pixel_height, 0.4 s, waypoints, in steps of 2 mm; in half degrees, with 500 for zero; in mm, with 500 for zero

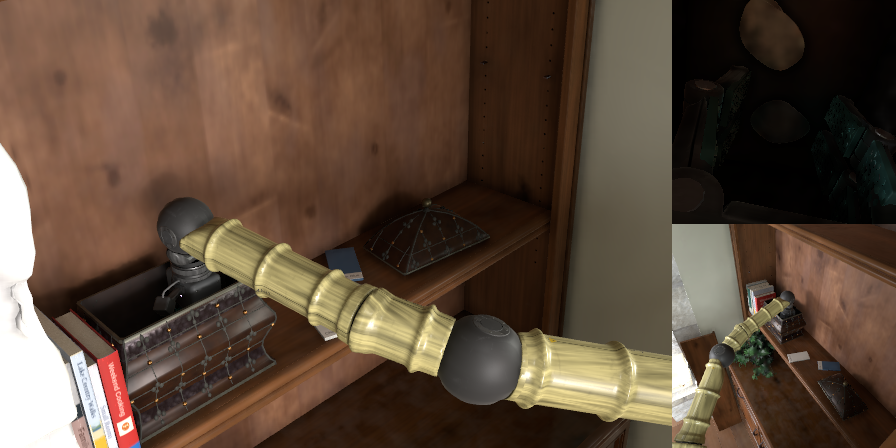R -269 791 1053, -3 100 3, -67 -4 74, 60. Camera 2121, -3 48 88, 100 6 0

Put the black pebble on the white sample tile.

R203348660500500500500
